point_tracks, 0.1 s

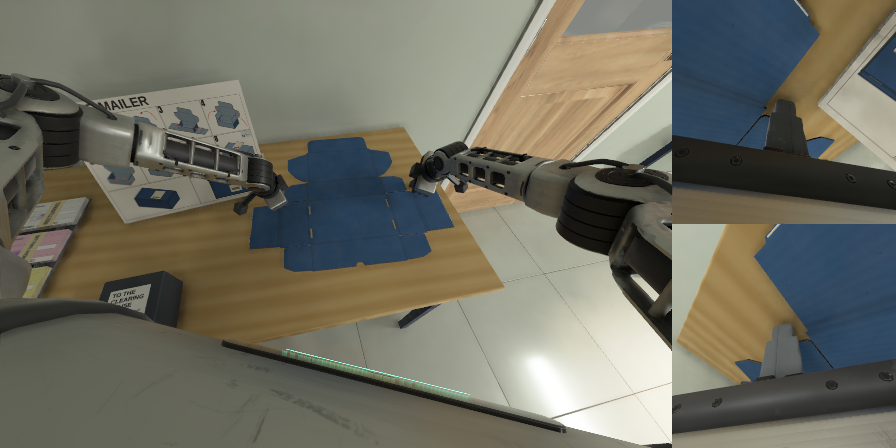R 247 -127 713, -6 10 99, -31 94 -12, 0. L -179 -79 681, -6 12 99, -53 -85 7, 0. Base. Head 12 56. Camera 536, 0 -56 -83
0: (430.9, 170.6, 0.594)
1: (413.5, 180.3, 0.715)
2: (411.8, 186.1, 0.712)
10: (266.4, 185.7, 0.562)
11: (274.4, 194.2, 0.682)
12: (277.7, 199.7, 0.680)
base: (0.000, 0.000, 0.000)
head: (0.208, 0.979)

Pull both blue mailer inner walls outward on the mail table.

0: (430.3, 171.7, 0.598)
1: (413.1, 181.4, 0.718)
2: (411.4, 187.1, 0.716)
10: (266.8, 186.6, 0.566)
11: (274.7, 195.1, 0.685)
12: (278.0, 200.6, 0.684)
